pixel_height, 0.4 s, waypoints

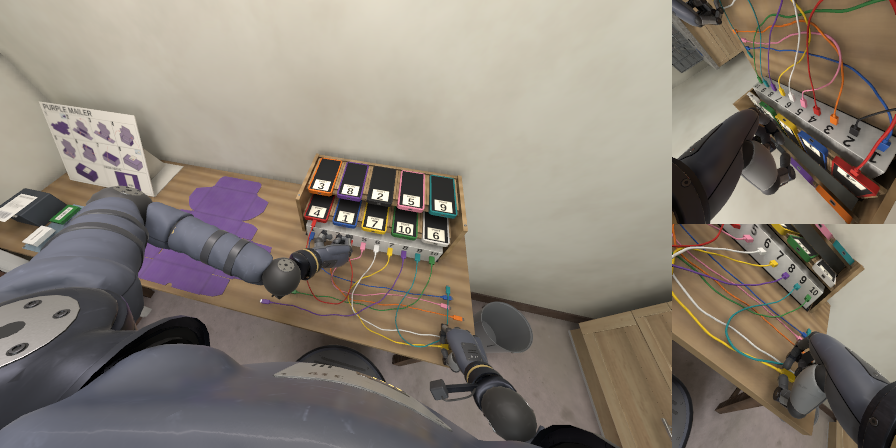R 283 674 74, 0 100 7, 11 -7 99, 2, tips 18 35 106, 18 58 107, 7 45 64, -10 42 58, -21 41 52. L -1 527 329, 10 27 96, -88 -42 21, 6, tips 17 -32 106, 18 -62 108, 6 -44 75, -10 -40 66, -21 -39 59. Base. Head 14 55. Camera 690, 0 82 57, 100 0 0

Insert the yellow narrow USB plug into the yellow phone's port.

R442344017500498500498t500503499i500497499m500500500r500500500l501499501 L335235163500500500501t500500500i500500500m500500500r500500500l500500500 B500500500 E501500
